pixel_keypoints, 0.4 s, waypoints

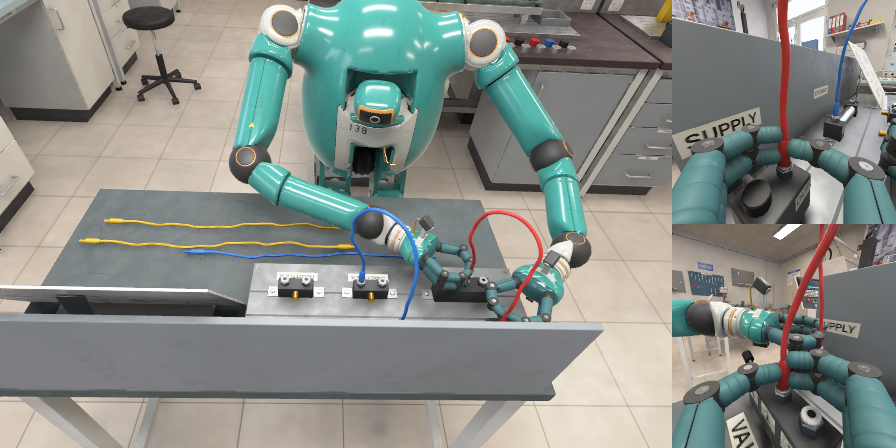R 264 100 779, 81 44 -39, -58 49 -65, 4, tips 0 -11 128, 12 10 130, -12 10 130. L 290 167 698, -75 49 -44, -66 -48 58, 3, tips 0 11 128, 12 -9 132, -12 -10 131. Base. Camera 704, 5 -70 -71

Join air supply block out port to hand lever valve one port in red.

R580533501637569504631583498t500492502i500507501m500507501 L701586501657635504673650498t500507502i500492498m500492499 B500500500
